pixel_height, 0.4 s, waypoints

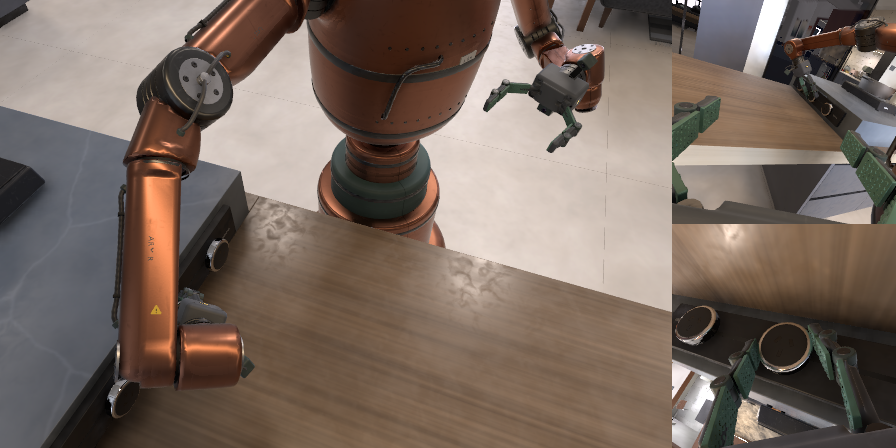R -266 743 425, -42 69 59, -30 51 -81, 62. L 356 613 776, -70 7 -71, -71 -13 69, 138. Camera 815, 0 76 65, 100 0 0

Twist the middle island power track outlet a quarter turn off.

R180317072502500501519 L517126202
